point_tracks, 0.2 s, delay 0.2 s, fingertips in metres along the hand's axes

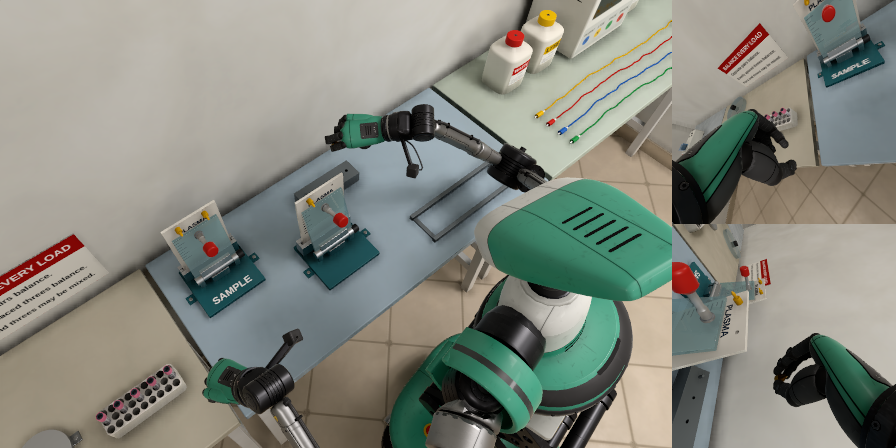R 4 -192 1221, -50 1 87, -86 11 -50, 5, tips 15 35 124, 24 55 125, 6 57 125, -10 43 56, -22 41 51. L -192 321 991, -1 59 81, 88 40 -27, 10, tips 15 -29 125, 15 -65 125, 7 -43 74, -10 -41 66, -22 -39 60. Base. Camera 1201, -3 -53 -85
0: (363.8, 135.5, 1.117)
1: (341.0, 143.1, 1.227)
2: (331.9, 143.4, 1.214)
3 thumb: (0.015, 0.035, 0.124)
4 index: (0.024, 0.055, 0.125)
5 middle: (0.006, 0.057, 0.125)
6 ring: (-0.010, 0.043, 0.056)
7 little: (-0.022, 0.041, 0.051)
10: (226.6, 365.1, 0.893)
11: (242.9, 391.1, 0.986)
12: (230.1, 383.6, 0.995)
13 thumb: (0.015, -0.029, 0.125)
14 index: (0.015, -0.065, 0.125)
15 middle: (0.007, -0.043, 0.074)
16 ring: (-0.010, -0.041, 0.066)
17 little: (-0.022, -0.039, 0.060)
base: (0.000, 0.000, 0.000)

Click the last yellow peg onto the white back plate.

0: (377.7, 155.8, 1.058)
1: (345.6, 149.2, 1.155)
2: (338.7, 148.8, 1.143)
3 thumb: (0.016, 0.044, 0.121)
4 index: (0.023, 0.050, 0.123)
5 middle: (0.006, 0.052, 0.123)
6 ring: (-0.011, 0.043, 0.056)
7 little: (-0.021, 0.041, 0.051)
10: (226.7, 365.1, 0.893)
11: (242.8, 391.0, 0.986)
12: (230.2, 383.6, 0.995)
13 thumb: (0.015, -0.029, 0.124)
15 middle: (0.007, -0.044, 0.074)
17 little: (-0.021, -0.039, 0.060)
